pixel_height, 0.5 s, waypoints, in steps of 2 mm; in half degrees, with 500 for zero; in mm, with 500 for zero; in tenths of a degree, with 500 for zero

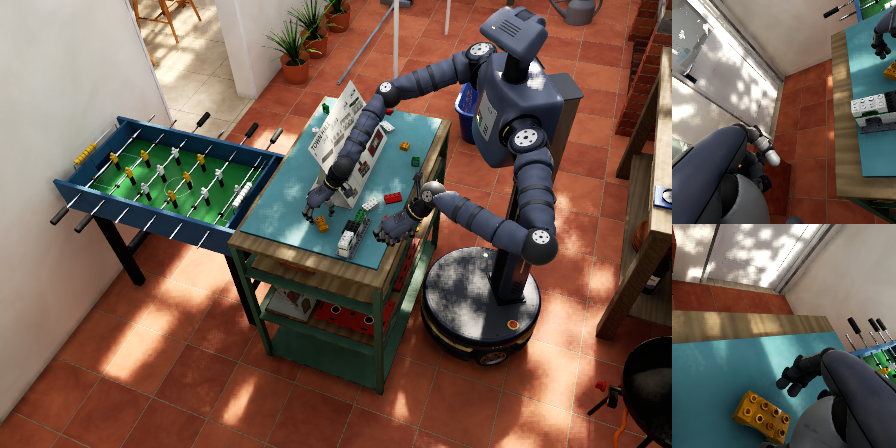R -160 1497 1322, 0 100 0, -94 0 -33, 56, tips 15 11 124, 23 82 126, 6 82 125, -10 40 66, -22 39 60. L 84 1323 1061, 0 100 0, 99 0 13, 35, tips 15 -12 111, 15 -81 112, 6 -43 74, -10 -40 66, -21 -39 59. Base. Camera 2437, -5 76 65, 100 7 0

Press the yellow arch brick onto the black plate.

R321221457500500500457t500520500i500481500m500481500r500500500l500500499 L393239557500500500501t500499500i500500500m500500499r500500499l500500500 B500500500
